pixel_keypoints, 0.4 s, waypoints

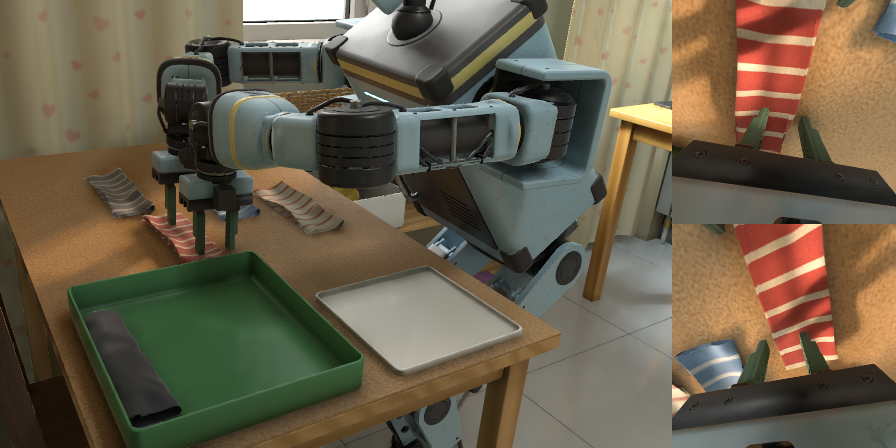R -276 -15 1230, -9 93 37, -85 12 -51, 43. L -204 34 1128, -9 92 37, 85 -13 51, 43. Base. Camera 506, 5 -92 -40

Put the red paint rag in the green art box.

R350397502366488502334494502 L381432502 B500500500
